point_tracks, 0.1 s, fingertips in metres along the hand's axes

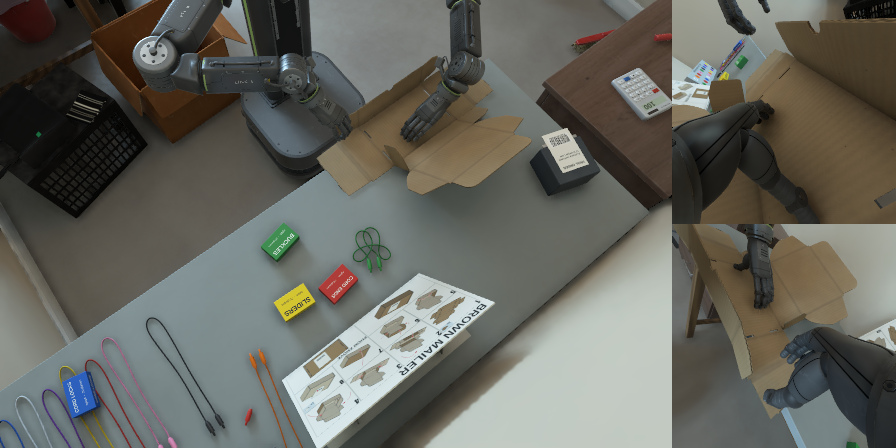R -7 -254 1222, -1 34 94, 92 37 -12, 48, tips 13 12 105, 18 73 105, 3 72 105, -10 71 102, -23 70 93. L 242 -284 1336, -2 35 94, 79 -57 23, 81, tips 13 31 89, 18 -110 90, 3 -110 91, -11 -111 87, -26 -105 69. Base. Camera 1939, 1 -33 -94
0: (332.7, 97.4, 1.110)
1: (320.2, 120.4, 1.227)
2: (344.3, 129.4, 1.218)
3 thumb: (0.013, 0.012, 0.105)
4 index: (0.018, 0.073, 0.105)
5 middle: (0.003, 0.072, 0.105)
6 ring: (-0.010, 0.071, 0.102)
7 little: (-0.023, 0.070, 0.093)
10: (429.2, 97.1, 1.224)
11: (433.5, 113.2, 1.348)
12: (407.1, 131.9, 1.325)
13 thumb: (0.013, 0.031, 0.089)
14 index: (0.018, -0.110, 0.090)
15 middle: (0.003, -0.110, 0.091)
16 ring: (-0.011, -0.111, 0.087)
17 little: (-0.026, -0.105, 0.069)
base: (0.000, 0.000, 0.000)

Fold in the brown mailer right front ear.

0: (320.9, 88.9, 1.131)
1: (309.3, 113.2, 1.246)
2: (333.8, 119.4, 1.241)
3 thumb: (0.013, 0.011, 0.105)
4 index: (0.018, 0.070, 0.105)
5 middle: (0.003, 0.071, 0.105)
6 ring: (-0.010, 0.069, 0.102)
7 little: (-0.023, 0.071, 0.092)
10: (428.8, 98.3, 1.228)
11: (433.5, 113.7, 1.352)
12: (407.1, 132.6, 1.330)
15 middle: (0.003, -0.105, 0.094)
